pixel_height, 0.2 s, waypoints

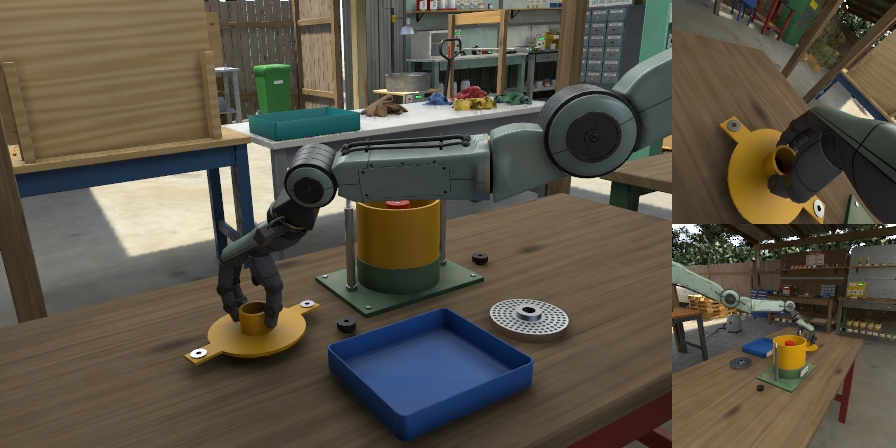R -146 408 793, 1 100 0, -81 1 58, 42, tips 20 24 149, 31 85 150, 8 86 150, -13 51 67. Camera 459, -1 32 95, 100 4 0

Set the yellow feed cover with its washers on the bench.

R254316042500500501486t503537489i498481495m500481493r500500500
